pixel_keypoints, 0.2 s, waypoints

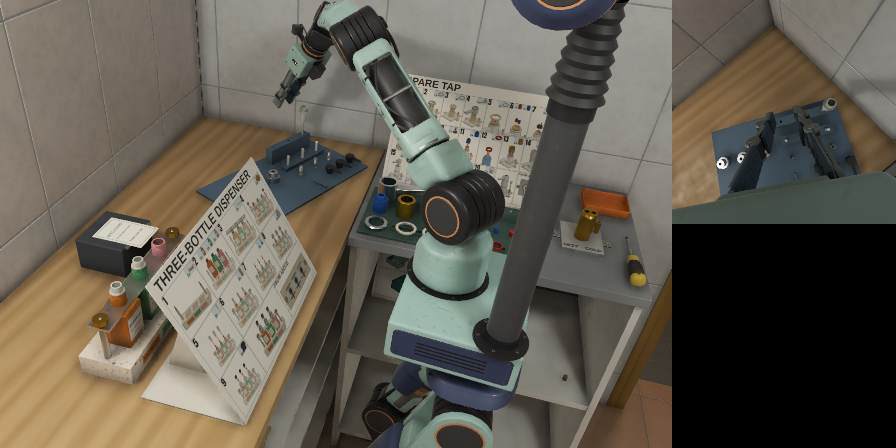R -136 -339 1647, -44 50 75, 66 -39 64, 32. Base. Camera 1722, 7 -82 -57

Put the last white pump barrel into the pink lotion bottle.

R476258522453304525467298522 B500500500
